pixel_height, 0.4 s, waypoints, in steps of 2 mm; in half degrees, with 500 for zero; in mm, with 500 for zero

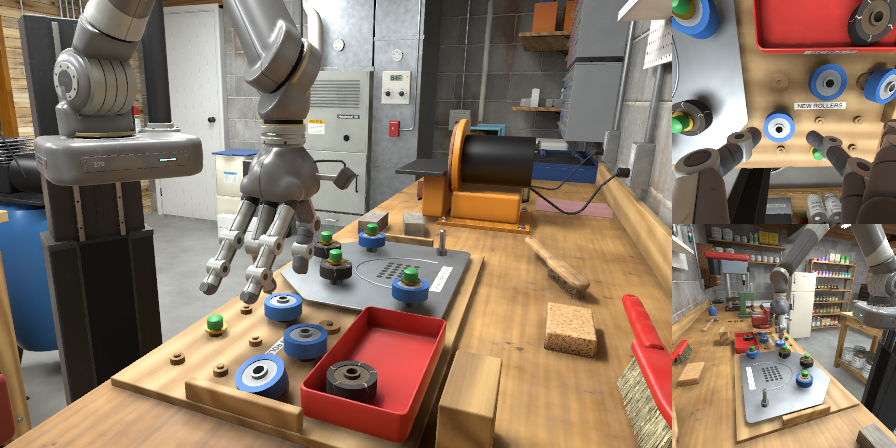R -70 237 642, 0 100 -2, -44 -2 -90, 60, tips 0 -43 176, 30 125 157, 0 41 178, -30 124 157. Camera 1234, 0 26 97, 100 -1 0

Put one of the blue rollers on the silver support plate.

R281271494502501500501i500500500m500500500r500499501
